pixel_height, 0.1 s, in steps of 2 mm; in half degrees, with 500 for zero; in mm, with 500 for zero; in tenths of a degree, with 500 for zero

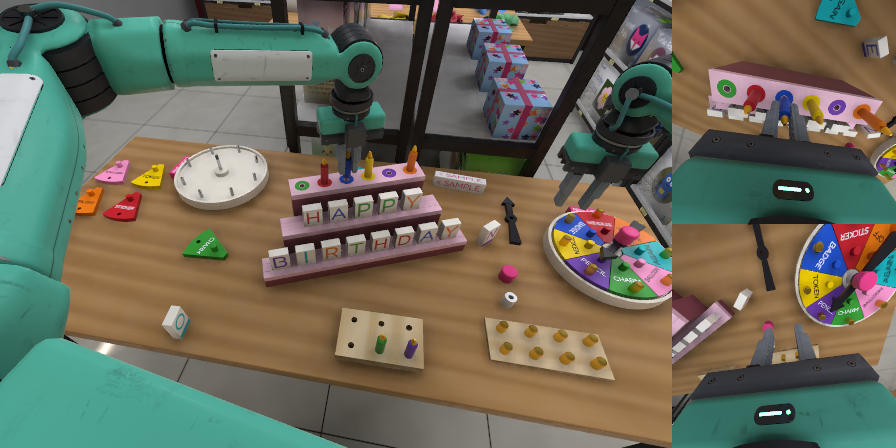R 426 409 428, 0 100 -1, 98 -1 -21, 30. L 22 400 515, -2 100 4, 98 1 22, 14. Base. Camera 1389, 0 74 67, 100 0 0

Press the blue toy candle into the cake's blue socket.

L347167493500500500486 B500500500
